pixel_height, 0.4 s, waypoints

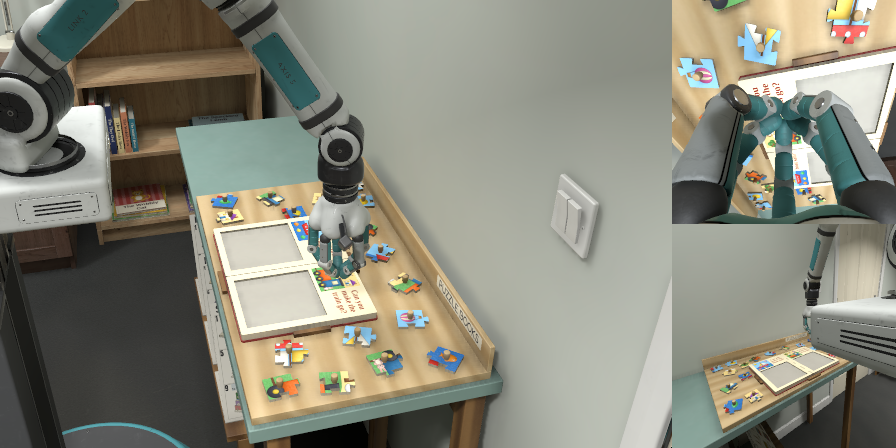R 14 767 1090, -1 100 0, -65 0 76, 8, tips 0 -15 143, 9 -4 142, 6 8 143, -6 8 143, -9 -4 142. Base. Camera 911, 1 53 85, 100 -1 0

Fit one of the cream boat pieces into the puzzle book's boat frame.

R358307086500466500513t500497503i509499504m505507503r495506503l491499504 B500500500
